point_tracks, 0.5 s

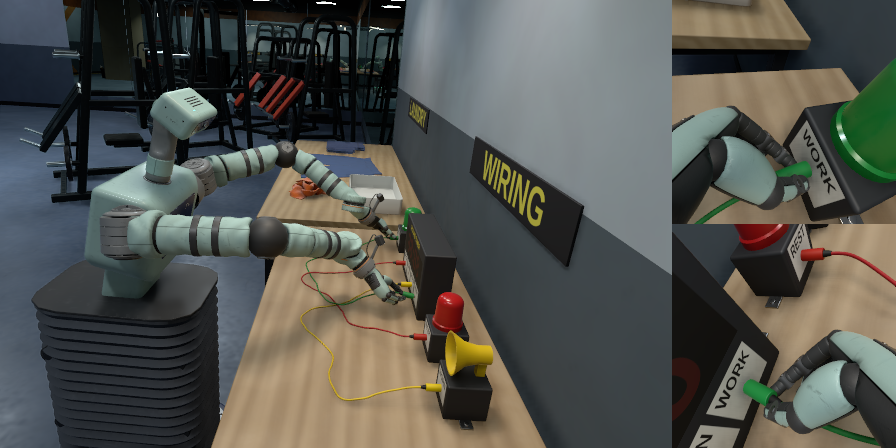R 178 192 1230, 77 35 54, 9 78 -62, 0, tips 9 29 104, 14 46 105, 6 37 57. L 205 47 1619, 73 68 -10, -7 -6 -100, 3, tips 14 -28 104, 13 -50 106, 6 -37 53. Base. Camera 652, 6 -93 -36
0: (368.5, 281.9, 1.165)
1: (400.2, 290.9, 1.236)
2: (401.5, 297.4, 1.224)
3: (0.009, 0.029, 0.104)
4: (0.014, 0.046, 0.105)
5: (0.006, 0.037, 0.057)
10: (367.7, 213.3, 1.630)
11: (392.7, 235.9, 1.607)
12: (392.4, 236.2, 1.630)
13: (0.014, -0.028, 0.104)
14: (0.013, -0.050, 0.106)
15: (0.006, -0.037, 0.053)
base: (0.000, 0.000, 0.000)

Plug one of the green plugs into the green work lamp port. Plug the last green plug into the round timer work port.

0: (372.1, 282.6, 1.165)
1: (403.7, 291.2, 1.236)
2: (405.1, 297.7, 1.223)
3: (0.014, 0.041, 0.100)
4: (0.015, 0.034, 0.100)
5: (0.006, 0.037, 0.055)
10: (367.7, 213.5, 1.630)
11: (392.7, 236.1, 1.609)
12: (392.4, 236.3, 1.629)
13: (0.015, -0.044, 0.098)
14: (0.017, -0.031, 0.098)
15: (0.006, -0.038, 0.053)
